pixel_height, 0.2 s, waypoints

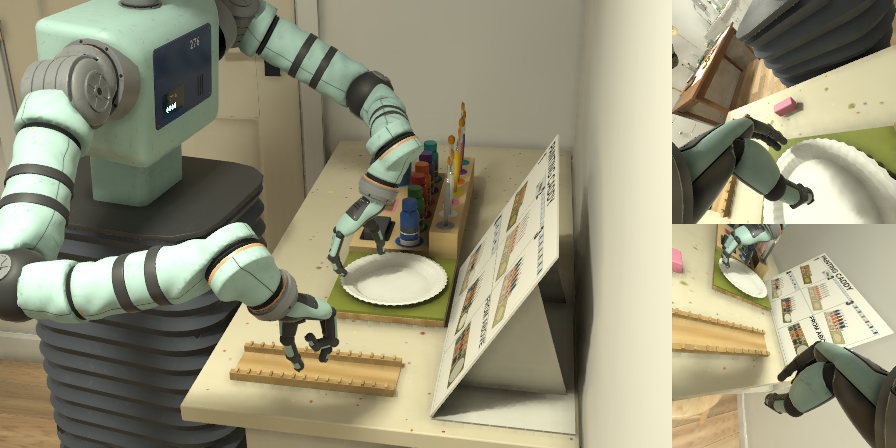R -55 659 960, 0 100 0, 87 0 50, 12, tips 13 22 104, 13 56 106, 5 36 62. L 16 710 1321, 18 98 10, 88 -21 42, 63, tips 13 -1 105, 18 -77 105, 3 -77 105. Base. Camera 780, -2 44 90, 100 3 0

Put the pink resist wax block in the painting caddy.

R310358121500500500501t500500500i500500500m500500500 L349258071498534507500t500499500i500499501m500500500 B500500500
